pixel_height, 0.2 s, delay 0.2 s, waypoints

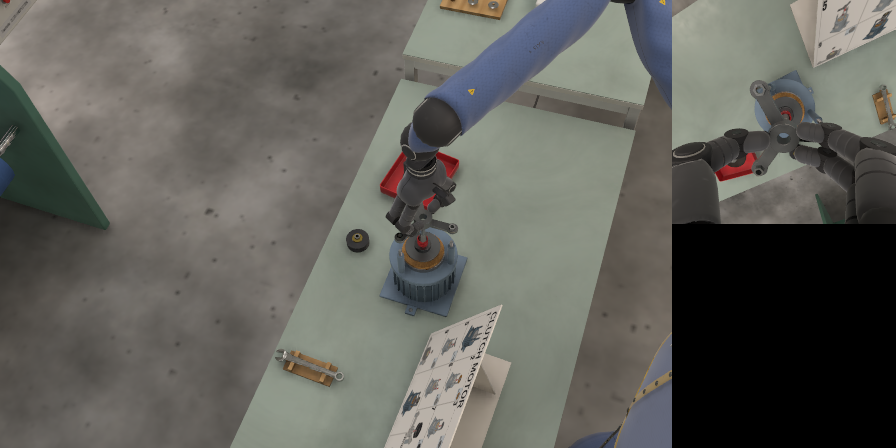R 38 1429 922, 1 100 0, -79 0 -61, 29, tips 0 -28 159, 15 23 160, -15 24 161. Base. Camera 1700, -9 84 54, 99 11 0

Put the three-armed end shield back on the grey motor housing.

R422218263500500500486t500519490i500485493m500484493 B500500500
